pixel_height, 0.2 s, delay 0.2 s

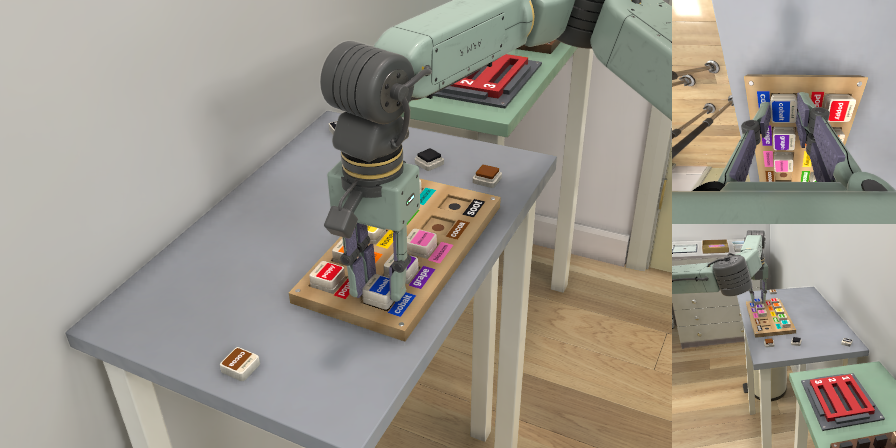R 4 579 710, 0 100 0, -86 0 50, 32. Camera 624, -5 57 82, 100 8 0

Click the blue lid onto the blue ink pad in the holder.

R379281040500500500515
